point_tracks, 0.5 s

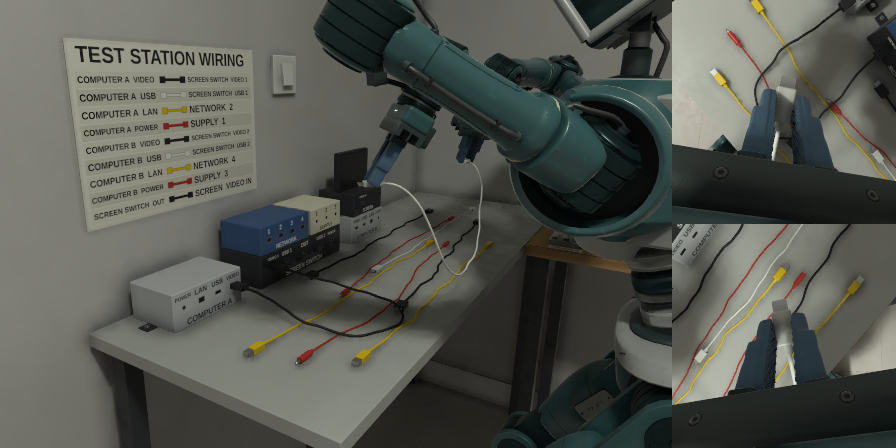R 293 -153 1177, -16 70 70, 95 -8 30, 15. L 62 -75 838, -50 85 17, -12 -27 96, 15. Base. Camera 420, 1 -96 -27
0: (484.1, 109.9, 1.094)
1: (458.2, 155.5, 1.172)
2: (471.6, 154.9, 1.182)
10: (412.6, 109.8, 0.817)
11: (371.3, 174.1, 0.855)
12: (375.5, 178.0, 0.821)
base: (0.000, 0.000, 0.000)

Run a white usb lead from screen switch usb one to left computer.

0: (462.5, 95.4, 1.005)
1: (434.4, 146.1, 1.077)
2: (441.6, 145.5, 1.087)
10: (365.5, 111.5, 0.784)
11: (326.8, 177.8, 0.827)
12: (325.3, 180.2, 0.808)
